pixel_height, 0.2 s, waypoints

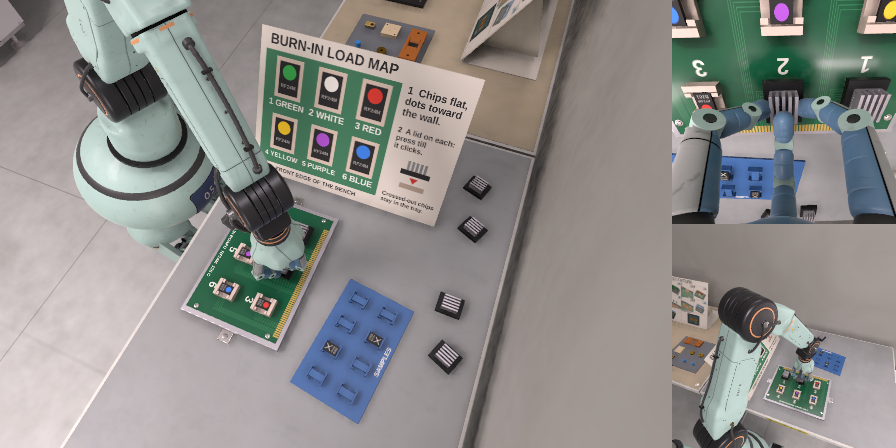R -121 745 314, 1 100 2, 81 -2 59, 19, tips 0 -22 146, 20 10 147, 8 -4 131. Camera 790, -3 88 47, 100 4 0

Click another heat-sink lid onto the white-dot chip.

R286266039500500500498t500501501i498500500m500500500
